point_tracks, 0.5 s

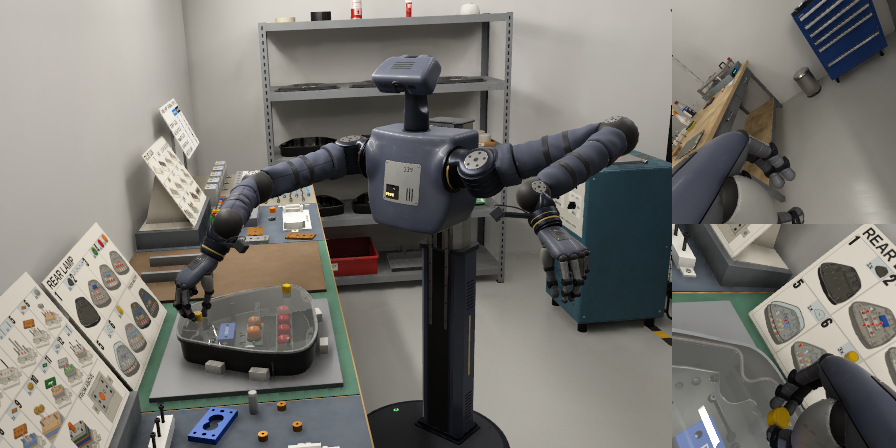R -324 209 1577, 4 96 29, -82 20 -54, 14, tips 15 32 124, 24 60 125, 7 62 125, -10 43 56, -22 42 51. L 460 142 1372, 10 99 11, -28 -8 96, 27, tips 15 -26 124, 23 -68 126, 6 -67 126, -10 -40 66, -21 -39 60. Base. Camera 734, -4 -96 -29
0: (191.6, 264.3, 1.542)
1: (203.5, 310.3, 1.586)
2: (190.0, 314.3, 1.568)
3: (0.015, 0.032, 0.124)
4: (0.024, 0.060, 0.125)
5: (0.007, 0.062, 0.125)
6: (-0.010, 0.043, 0.056)
7: (-0.022, 0.042, 0.051)
10: (557.1, 234.4, 1.359)
11: (553.9, 290.4, 1.395)
12: (567.6, 294.5, 1.350)
13: (0.015, -0.026, 0.124)
14: (0.023, -0.068, 0.126)
15: (0.006, -0.067, 0.126)
16: (-0.010, -0.040, 0.066)
17: (-0.021, -0.039, 0.060)
base: (0.000, 0.000, 0.000)

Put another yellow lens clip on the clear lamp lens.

0: (191.5, 264.5, 1.542)
1: (205.7, 309.9, 1.589)
2: (187.7, 315.1, 1.564)
3: (0.015, 0.027, 0.125)
4: (0.025, 0.065, 0.125)
5: (0.007, 0.067, 0.125)
6: (-0.010, 0.042, 0.057)
7: (-0.021, 0.041, 0.052)
10: (557.1, 234.4, 1.359)
11: (553.8, 290.5, 1.395)
12: (567.6, 294.6, 1.350)
13: (0.015, -0.025, 0.125)
14: (0.023, -0.067, 0.126)
15: (0.007, -0.067, 0.126)
17: (-0.021, -0.039, 0.059)
